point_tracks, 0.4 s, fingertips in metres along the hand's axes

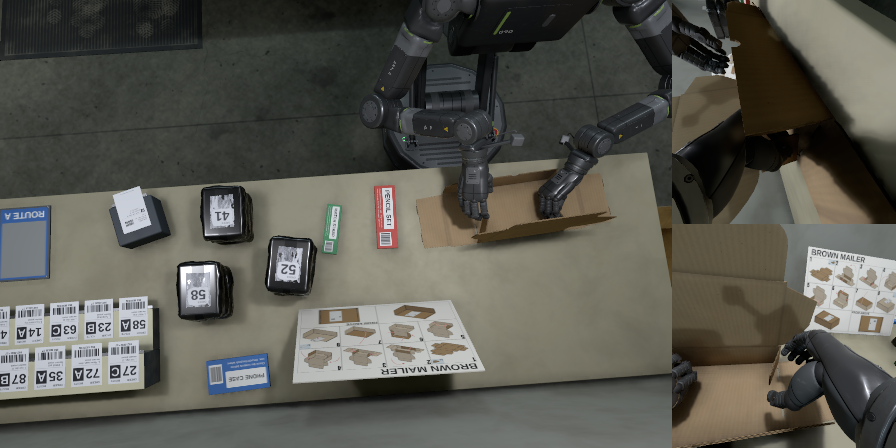R 398 -58 1253, 46 39 80, -28 91 -29, 60, tips 15 9 124, 21 85 125, 4 84 125, -13 85 121, -28 87 109. L 608 -27 1330, 26 83 49, 96 -29 0, 0, tips 16 -42 123, 22 -54 126, 6 -52 124, -12 -50 120, -27 -51 108. Base. Camera 1339, 0 -15 -99
0: (476.1, 179.9, 1.157)
1: (489.0, 187.5, 1.264)
2: (483.1, 215.0, 1.241)
3 thumb: (0.015, 0.009, 0.124)
4 index: (0.021, 0.085, 0.125)
5 middle: (0.004, 0.084, 0.125)
6 ring: (-0.013, 0.085, 0.121)
7 little: (-0.028, 0.087, 0.109)
10: (551.3, 175.5, 1.271)
11: (556.1, 212.2, 1.330)
12: (549.2, 214.3, 1.330)
13 thumb: (0.016, -0.042, 0.123)
14 index: (0.022, -0.054, 0.126)
15 middle: (0.006, -0.052, 0.124)
16 ring: (-0.012, -0.050, 0.120)
17 little: (-0.027, -0.051, 0.108)
base: (0.000, 0.000, 0.000)

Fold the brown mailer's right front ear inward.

0: (469.6, 172.0, 1.150)
1: (477.6, 180.6, 1.264)
2: (480.7, 207.4, 1.230)
4 index: (0.021, 0.084, 0.125)
7 little: (-0.028, 0.086, 0.109)
10: (550.3, 176.7, 1.279)
11: (555.1, 212.7, 1.340)
12: (548.3, 214.9, 1.340)
13 thumb: (0.022, -0.081, 0.099)
14 index: (0.019, -0.029, 0.112)
15 middle: (0.005, -0.042, 0.119)
16 ring: (-0.011, -0.048, 0.119)
